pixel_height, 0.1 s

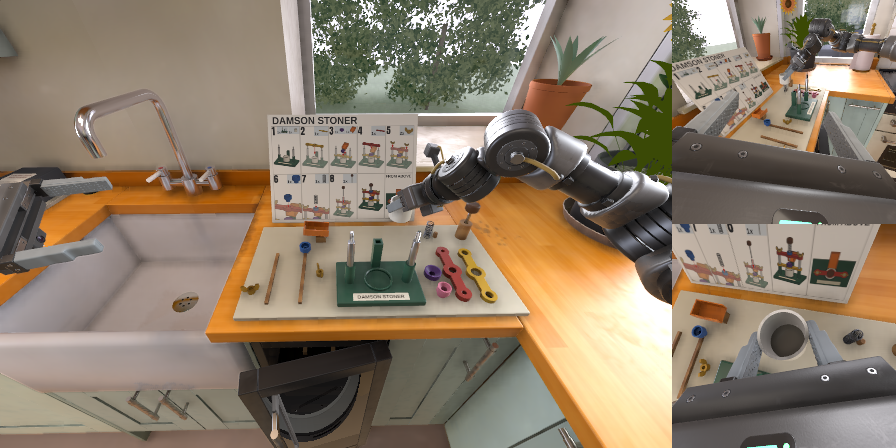R 169 343 518, -29 72 64, 91 0 41, 56. L -346 203 286, 91 7 41, 38 28 -88, 110. Base. Camera 510, 0 62 79, 100 0 0

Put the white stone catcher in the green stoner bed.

R402200207499506500497 L093212307 B500500500
